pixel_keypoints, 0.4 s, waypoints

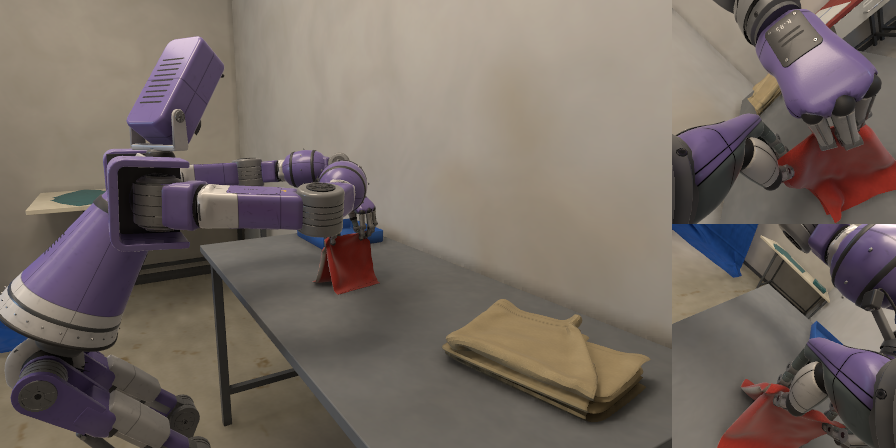R -14 45 1288, 10 96 25, -44 -19 88, 0, tips 15 36 124, 22 51 126, 4 50 125, -13 49 123. L 74 32 1340, 8 96 28, -54 -19 82, 0, tips 17 -41 123, 22 -56 125, 4 -54 125, -13 -49 122. Base. Camera 1273, -1 -98 -22

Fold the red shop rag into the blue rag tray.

R489440495496502494493500495t503529487i497482492m501491495r500498499 L523435495523494493527496493t501476489i498515493m500507497r500498500
